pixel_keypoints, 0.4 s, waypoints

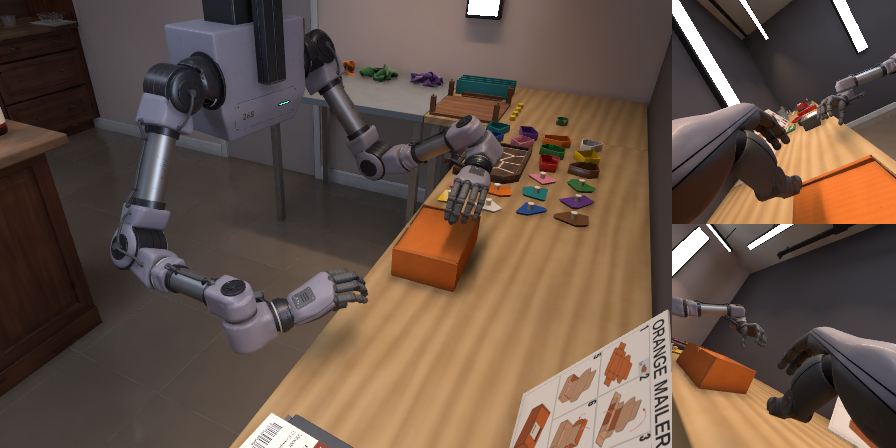R 27 142 1001, 75 20 64, 52 -77 -37, 42, tips 15 19 125, 23 75 125, 5 76 125, -13 76 122, -34 76 109. L 264 -15 1125, -33 94 -2, 25 10 96, 47, tips 15 -16 124, 23 -78 125, 5 -78 125, -14 -78 121, -35 -78 109. Base. Camera 1551, 0 -86 -51

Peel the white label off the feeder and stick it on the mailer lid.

R466592500504618500520586500t500499500i500500500m500500500r500500500l500500500 L631415500614491502614486497t500501500i500499500r500500500l500500500 B558436378
